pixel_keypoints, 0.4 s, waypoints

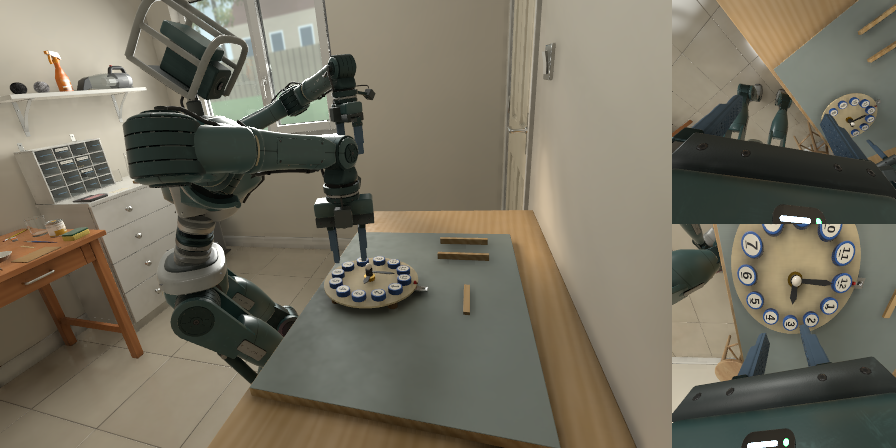R 29 63 723, 13 93 35, 99 -9 -12, 44. L 42 -216 1002, 13 93 35, 35 29 -89, 110. Base. Camera 453, -13 -93 -36

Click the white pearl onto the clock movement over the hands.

R480460393468556402511550398 L509318500 B500500500
